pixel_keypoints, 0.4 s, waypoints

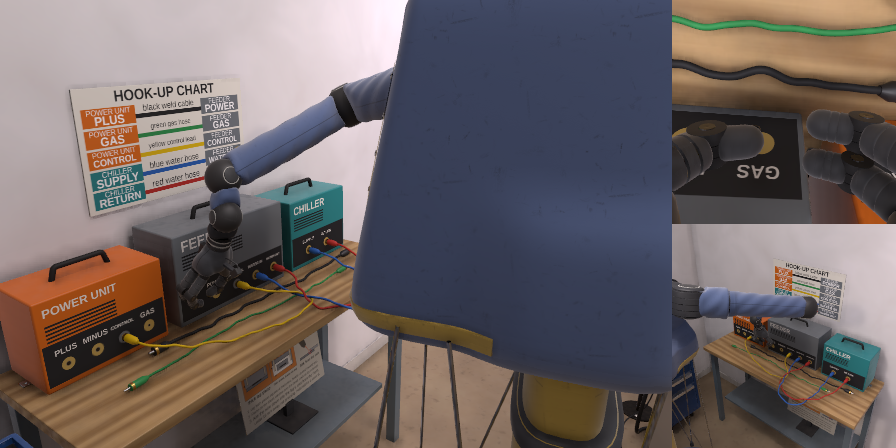R -351 196 1406, -33 81 48, -55 24 -80, 28, tips 0 -26 159, 15 25 160, -15 25 160. Base. Camera 719, -1 -95 -31

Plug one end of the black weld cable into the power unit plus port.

R346589448349633458332648454t500499500i500501500m500501500 B500500499
